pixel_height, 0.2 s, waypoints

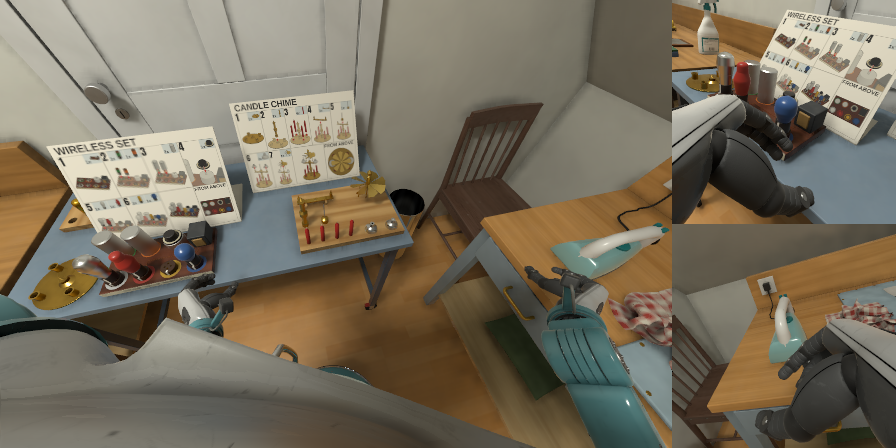R 442 449 212, 3 55 84, 100 0 -3, 25, tips 15 19 124, 15 75 126, 6 44 74. L -271 517 216, 16 62 77, 97 5 -25, 44, tips 15 -17 125, 21 -76 125, 4 -76 125. Base. Camera 626, 0 80 60, 100 0 0

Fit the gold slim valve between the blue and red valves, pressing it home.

R544270178500500500501t500500500i500500500m500500500 L220282109500500500499t500500499i500500500m500500500 B489525499
